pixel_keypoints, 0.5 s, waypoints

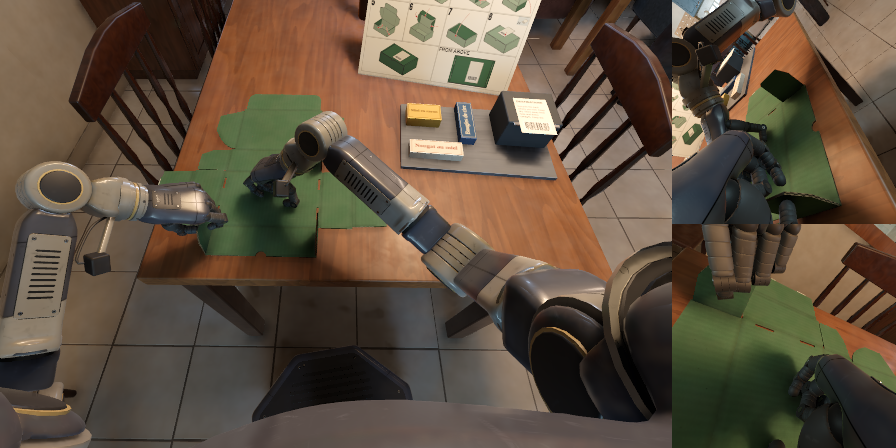R -139 -51 697, -2 57 82, -93 -31 20, 30, tips 16 15 107, 16 78 107, 6 44 74, -10 40 66, -21 39 60. L -252 8 604, 2 32 95, -97 22 -6, 8, tips 17 -29 106, 18 -60 108, 6 -44 74, -10 -40 66, -22 -39 60. Base. Head -9 60. Camera 1338, 0 -50 -87

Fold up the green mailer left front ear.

R431415523451477518429466520t500498501i498508503m500500500r500500500l500500500 L335476505361511503372510502t500497499i500505499m500500499r500500500l500500500 B500500500
